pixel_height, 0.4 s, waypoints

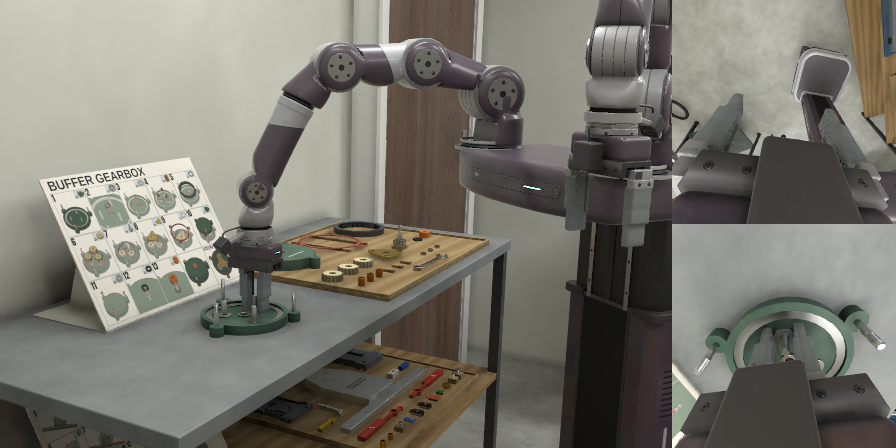R -148 461 1462, 0 100 0, 90 0 -44, 24. L 350 209 1009, 0 100 0, -41 0 91, 94. Base. Camera 483, 0 20 98, 100 -1 0

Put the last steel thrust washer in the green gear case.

R255303022501499500510 L602227274500500500500 B500500500
